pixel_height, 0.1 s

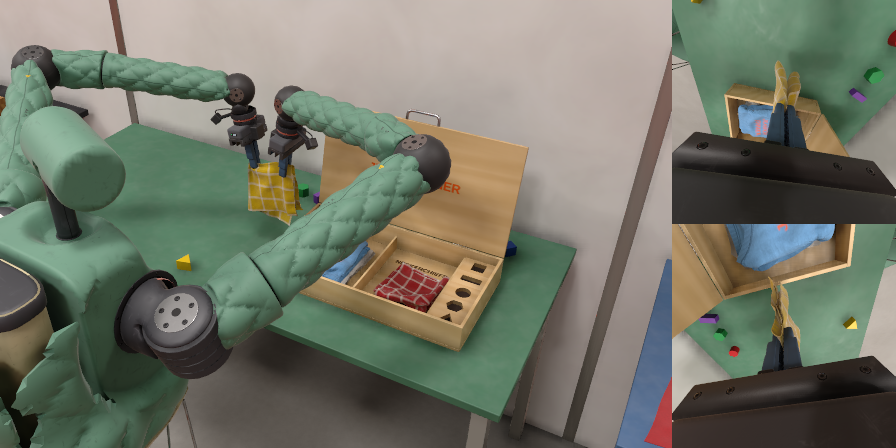R -142 921 1609, -14 99 8, -50 0 -87, 3. L -225 920 1657, 15 98 -9, 50 0 87, 3. Base. Camera 1172, 0 56 83, 100 0 0

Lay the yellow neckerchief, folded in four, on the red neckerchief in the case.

R291172253500500500501 L261163253500500501501 B500500500
